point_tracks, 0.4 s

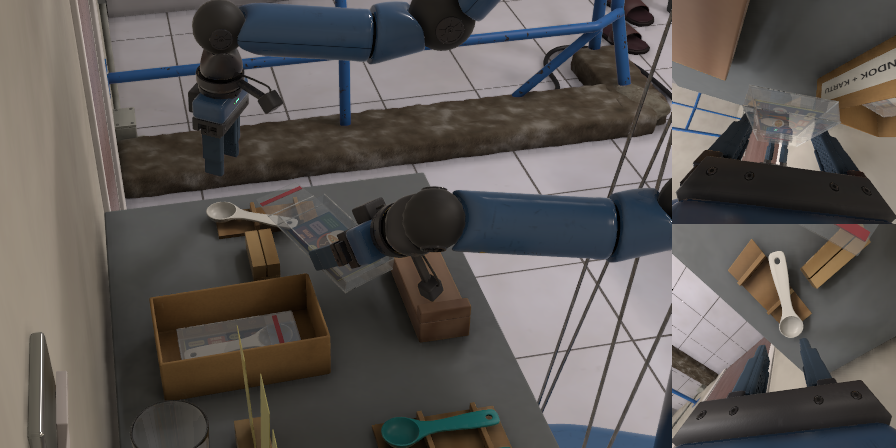R -173 -102 1700, -5 78 63, -34 58 -74, 44. L 13 30 1527, -46 16 87, -79 37 -49, 82. Base. Camera 1025, -1 -81 -59
0: (219.6, 88.8, 1.624)
1: (229.6, 145.0, 1.723)
2: (212.1, 167.5, 1.676)
10: (389.2, 231.8, 1.423)
11: (315.1, 259.6, 1.503)
12: (373.6, 231.3, 1.552)
base: (0.000, 0.000, 0.000)

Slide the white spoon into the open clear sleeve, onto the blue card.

0: (218.3, 100.8, 1.635)
1: (231.7, 153.8, 1.740)
2: (209.2, 183.0, 1.677)
10: (389.3, 231.7, 1.423)
11: (315.7, 259.3, 1.503)
12: (373.2, 231.5, 1.552)
